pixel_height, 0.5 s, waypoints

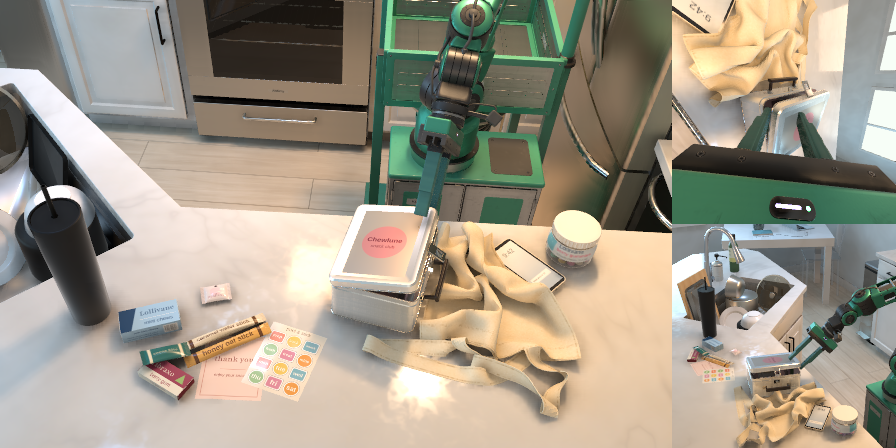R 178 916 931, -22 69 -69, -36 -71 -60, 49. Camera 1050, 1 72 70, 100 -1 0

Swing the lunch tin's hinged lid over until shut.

R428209123502492507500
